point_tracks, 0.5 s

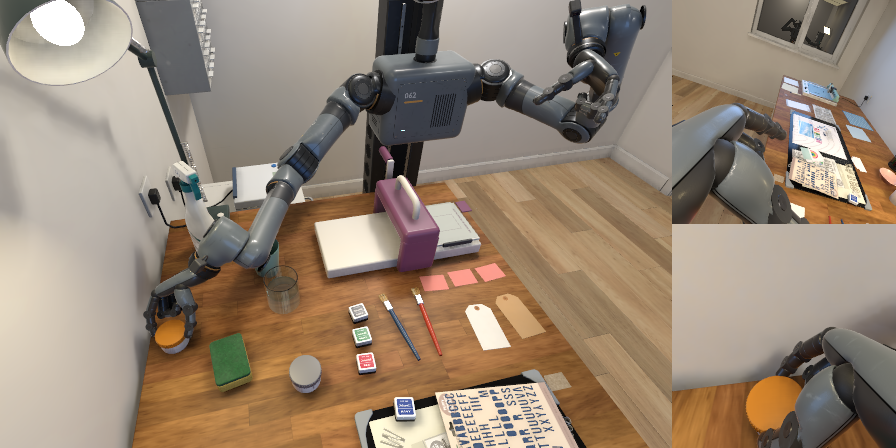R -337 216 748, -4 100 7, -98 -5 19, 35, tips 16 11 124, 27 80 125, 6 44 69, -13 40 61. L 443 -217 690, -67 74 2, -58 -54 61, 71, tips 17 13 122, 29 -105 124, 6 -44 75, -13 -40 67. Camera 1446, 0 -74 -67
0: (171.6, 270.6, 0.740)
1: (183.0, 329.7, 0.743)
2: (159.1, 326.8, 0.754)
3: (0.016, 0.011, 0.124)
4: (0.027, 0.080, 0.125)
5: (0.006, 0.044, 0.069)
6: (-0.013, 0.040, 0.061)
10: (612.1, 61.4, 0.687)
11: (546.2, 100.7, 0.717)
12: (592.7, 117.5, 0.662)
13: (0.017, 0.013, 0.122)
14: (0.029, -0.105, 0.124)
15: (0.006, -0.044, 0.075)
16: (-0.013, -0.040, 0.067)

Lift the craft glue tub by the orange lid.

0: (171.0, 267.3, 0.736)
1: (179.2, 326.4, 0.740)
2: (161.5, 324.3, 0.748)
3: (0.018, 0.026, 0.123)
4: (0.026, 0.065, 0.123)
5: (0.006, 0.044, 0.065)
6: (-0.013, 0.041, 0.058)
10: (612.1, 61.3, 0.687)
11: (550.2, 102.1, 0.712)
12: (587.9, 115.7, 0.667)
13: (0.017, 0.004, 0.125)
14: (0.027, -0.090, 0.126)
15: (0.006, -0.044, 0.074)
